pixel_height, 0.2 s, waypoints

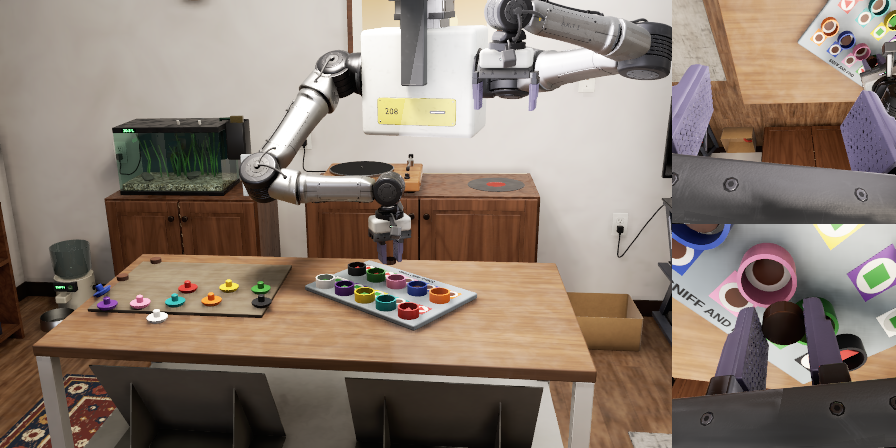R 113 609 1664, 0 100 0, -97 0 -25, 29. L 325 203 1406, 0 100 0, -93 0 37, 94. Base. Camera 705, -1 30 95, 100 3 0

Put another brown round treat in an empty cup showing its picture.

R394264073500500500497 L504102502500500500500 B500500500
